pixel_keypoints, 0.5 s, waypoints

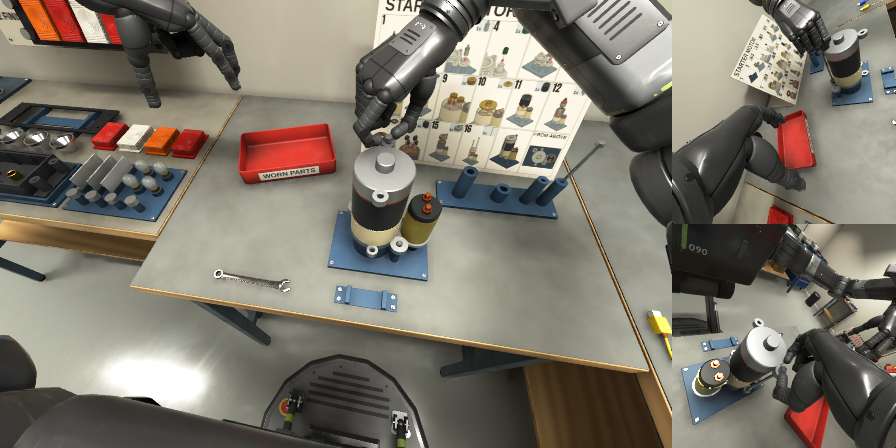R 66 -112 365, -8 60 80, -85 37 -37, 7, tips 17 31 106, 18 63 108, 6 44 73, -10 39 64, -22 39 58. L -198 -189 369, 3 54 84, -91 37 -20, 94, tips 15 8 124, 24 -101 125, 6 -102 125, -10 -41 66, -21 -39 59. Base. Camera 1267, -2 -54 -84

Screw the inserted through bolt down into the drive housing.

R571230501554373503539386491t499499500i500500500m500500502r500500501l500501501 L303133501316313499399280503t500500500i500501500m500500500r500500500l500500500 B500500500
